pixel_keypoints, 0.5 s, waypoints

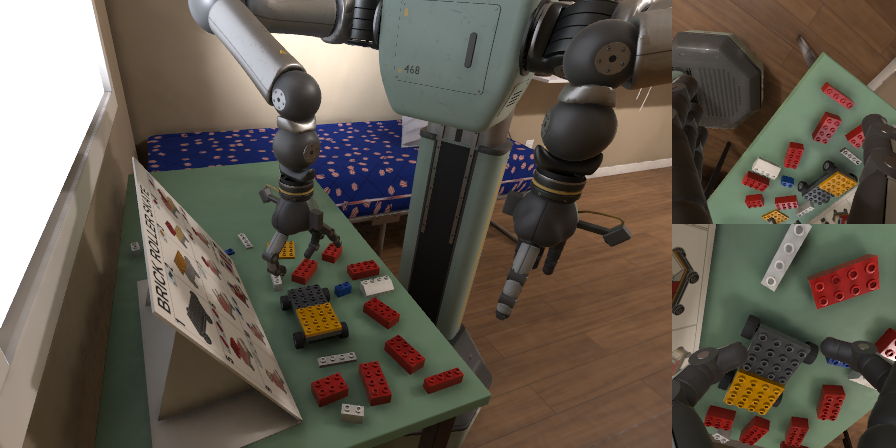R -78 76 759, -6 87 49, 62 -36 70, 55, tips 0 -37 133, 23 101 130, 0 36 135, -23 102 129. L 276 86 591, -5 86 51, -62 37 -69, 126, tips 0 76 145, 23 -74 147, 0 -74 147, -23 -74 147. Base. Camera 530, 5 -86 -50

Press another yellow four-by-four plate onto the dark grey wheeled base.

R444433638443521632448496631t500500500i500501499m500500500r500500500 L708480500 B500500500
